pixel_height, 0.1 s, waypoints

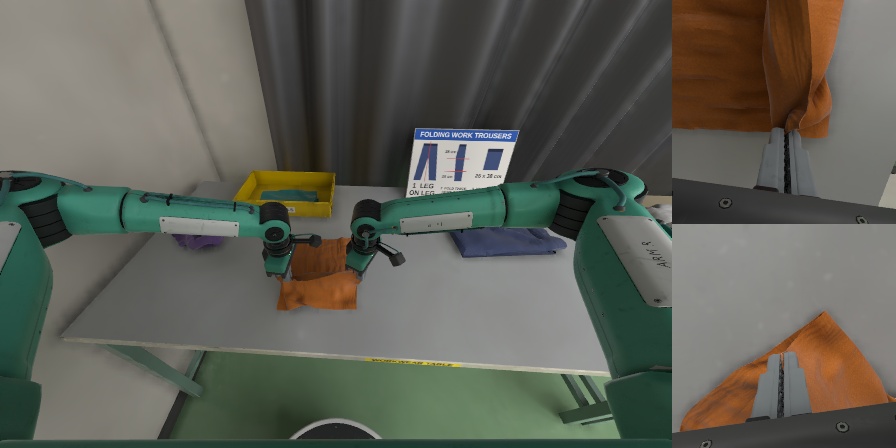R 73 541 380, 1 100 -1, -54 0 -84, 2. L -139 545 378, 0 100 0, -13 0 -99, 2. Base. Head 0 42. Camera 632, 0 67 74, 100 0 0

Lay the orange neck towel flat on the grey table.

R360274082501508501502 L287275079500496500498 B500500500 E498500
